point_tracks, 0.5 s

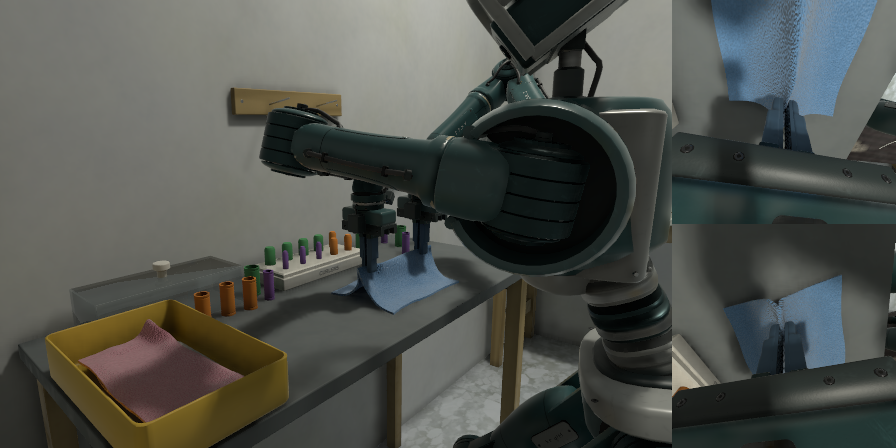R 200 58 1065, 2 98 20, 68 13 -72, 4. L 69 86 938, 3 98 20, 67 12 -73, 4. Base. Camera 345, -2 -98 -20
0: (420.8, 196.9, 1.041)
1: (415.7, 246.6, 1.074)
2: (424.1, 248.4, 1.056)
10: (367.2, 207.6, 0.915)
11: (372.7, 265.8, 0.929)
12: (364.2, 263.6, 0.947)
base: (0.000, 0.000, 0.000)

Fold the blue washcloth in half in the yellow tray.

0: (417.4, 175.5, 1.036)
1: (412.8, 226.2, 1.067)
2: (420.0, 227.3, 1.054)
10: (368.1, 184.1, 0.902)
11: (372.6, 243.4, 0.919)
12: (365.0, 241.9, 0.932)
